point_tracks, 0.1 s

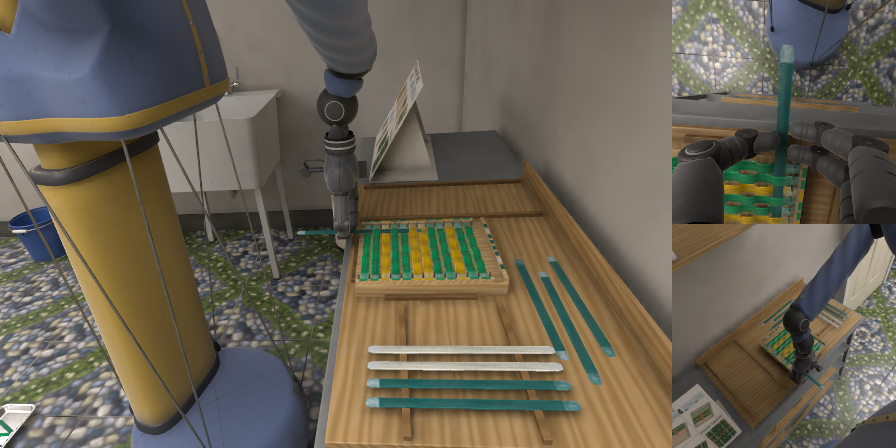R 20 14 957, 7 88 47, 8 -48 87, 10, tips 0 -17 158, 15 16 160, -15 15 160. Base. Camera 499, -9 -88 -46
0: (341.2, 177.3, 0.900)
1: (344.2, 233.4, 0.944)
2: (345.0, 226.4, 0.970)
3: (0.000, -0.017, 0.158)
4: (0.015, 0.016, 0.160)
5: (-0.015, 0.015, 0.160)
base: (0.000, 0.000, 0.000)

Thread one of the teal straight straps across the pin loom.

0: (341.2, 177.3, 0.900)
1: (344.0, 234.7, 0.939)
2: (345.2, 225.2, 0.975)
3: (0.000, -0.024, 0.158)
4: (0.015, 0.021, 0.160)
5: (-0.015, 0.020, 0.160)
base: (0.000, 0.000, -0.001)
